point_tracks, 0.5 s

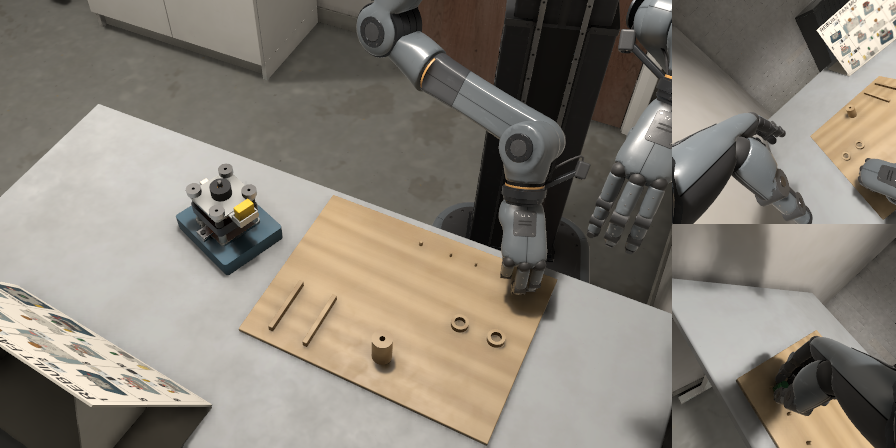R 302 86 1225, 3 63 78, -10 77 -63, 5, tips 16 38 123, 25 60 124, 6 59 124, -13 41 58. L 357 -28 946, 3 64 77, 55 -65 52, 96, tips 17 13 122, 29 -106 123, 6 -107 125, -18 -107 121. Base. Camera 1038, -3 -64 -77
0: (534.7, 230.0, 1.132)
1: (521.4, 270.1, 1.232)
2: (522.2, 282.6, 1.217)
3: (0.016, 0.038, 0.123)
4: (0.025, 0.060, 0.124)
5: (0.006, 0.059, 0.124)
6: (-0.013, 0.041, 0.058)
10: (648.2, 129.8, 0.854)
11: (637.0, 171.6, 0.976)
12: (603.5, 230.8, 0.916)
13: (0.017, 0.013, 0.122)
14: (0.029, -0.106, 0.123)
15: (0.006, -0.107, 0.125)
16: (-0.018, -0.107, 0.121)
base: (0.000, 0.000, 0.000)

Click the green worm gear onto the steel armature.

0: (515.8, 206.1, 1.105)
1: (504.2, 250.4, 1.204)
2: (503.9, 260.5, 1.192)
3: (0.019, 0.053, 0.118)
4: (0.024, 0.053, 0.122)
5: (0.006, 0.052, 0.122)
10: (648.3, 129.5, 0.854)
11: (637.0, 171.4, 0.976)
12: (603.6, 230.5, 0.916)
